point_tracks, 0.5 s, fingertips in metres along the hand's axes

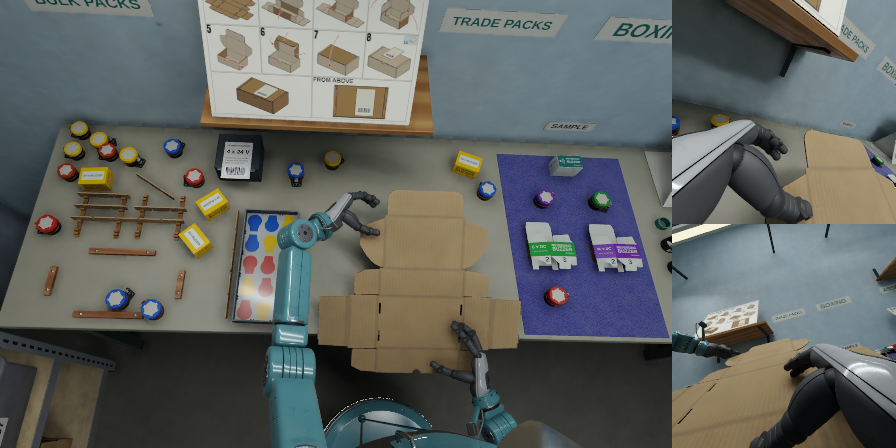R 271 304 1074, -77 -46 44, 41 -89 -21, 96, tips 15 -9 122, 22 106 124, 4 106 126. L 94 -18 1059, 88 26 41, -1 85 -52, 70, tips 15 -4 125, 21 -89 125, 4 -89 125. Base. Camera 1095, 5 -40 -92
0: (489.0, 375.1, 1.021)
1: (433.4, 364.5, 1.086)
2: (455.0, 325.8, 1.062)
3 thumb: (0.015, -0.009, 0.122)
4 index: (0.022, 0.106, 0.124)
5 middle: (0.004, 0.106, 0.126)
10: (330.1, 202.1, 1.010)
11: (374.0, 231.5, 1.035)
12: (372.6, 200.5, 1.082)
13 thumb: (0.015, -0.004, 0.125)
14 index: (0.021, -0.089, 0.125)
15 middle: (0.004, -0.089, 0.125)
base: (0.000, 0.000, 0.000)

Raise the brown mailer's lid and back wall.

0: (488.6, 374.0, 1.023)
1: (434.2, 362.2, 1.087)
2: (453.4, 327.0, 1.067)
3 thumb: (0.011, -0.007, 0.122)
5 middle: (0.002, 0.102, 0.126)
10: (351.8, 202.9, 1.010)
11: (395.2, 232.2, 1.036)
12: (392.7, 201.2, 1.083)
